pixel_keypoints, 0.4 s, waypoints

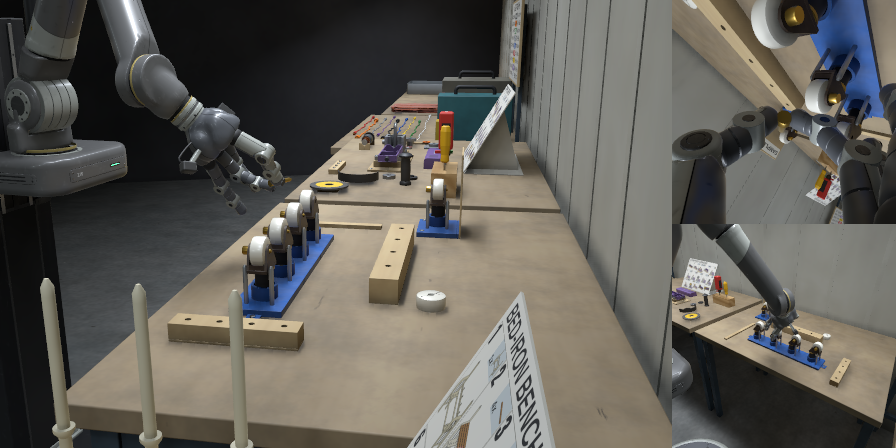R -125 -82 1299, 73 59 34, -58 28 77, 8, tips 0 -17 175, 30 95 176, 0 14 178, -30 95 176. Base. Camera 443, -1 -97 -26

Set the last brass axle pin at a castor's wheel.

R386379566433437569432433566t500519491i500501500m500468483r500501499
